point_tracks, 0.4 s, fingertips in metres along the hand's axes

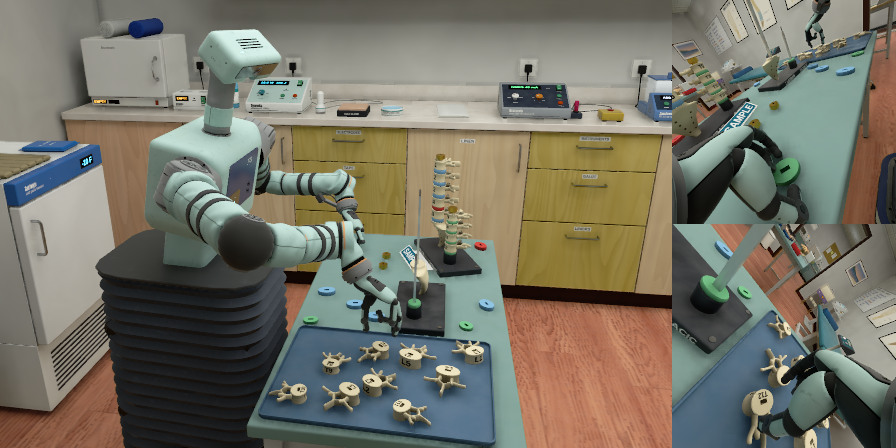R 91 215 1275, -5 98 21, 93 12 -35, 31, tips 12 9 105, 12 69 105, 5 36 62. L 34 73 1813, -24 97 8, -73 -24 65, 25, tips 13 -14 90, 14 -65 91, 5 -37 62. Base. Camera 724, -1 -93 -36
0: (383.6, 271.6, 1.250)
1: (367.9, 325.8, 1.284)
2: (391.6, 330.3, 1.266)
3 thumb: (0.012, 0.009, 0.105)
4 index: (0.012, 0.069, 0.105)
5 middle: (0.005, 0.036, 0.062)
10: (356.8, 208.3, 1.803)
11: (341.0, 246.2, 1.827)
12: (352.4, 250.3, 1.798)
13 thumb: (0.013, -0.014, 0.090)
14 index: (0.014, -0.065, 0.091)
15 middle: (0.005, -0.037, 0.062)
base: (0.000, 0.000, 0.000)

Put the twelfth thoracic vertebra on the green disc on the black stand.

0: (389.8, 270.1, 1.237)
1: (372.9, 320.0, 1.289)
2: (388.3, 330.6, 1.249)
4 index: (0.013, 0.070, 0.105)
5 middle: (0.005, 0.037, 0.062)
10: (356.9, 208.3, 1.803)
11: (341.0, 246.2, 1.827)
12: (352.5, 250.3, 1.798)
13 thumb: (0.013, -0.013, 0.090)
